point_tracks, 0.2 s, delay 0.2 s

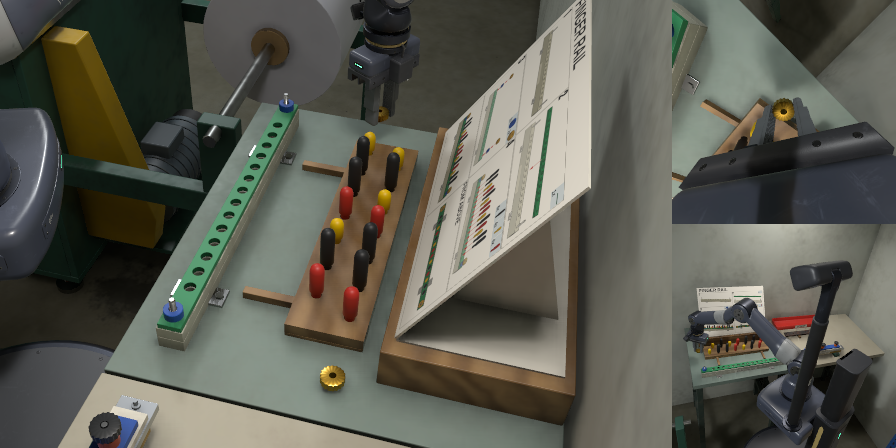R 71 -179 1219, -3 74 67, 72 -45 53, 28. Base. Camera 745, 4 -74 -67
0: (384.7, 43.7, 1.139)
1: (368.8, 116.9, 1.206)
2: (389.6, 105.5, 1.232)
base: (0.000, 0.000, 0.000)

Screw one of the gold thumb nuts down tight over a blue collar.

0: (345.5, 31.0, 1.134)
1: (336.8, 104.6, 1.204)
2: (347.7, 94.5, 1.226)
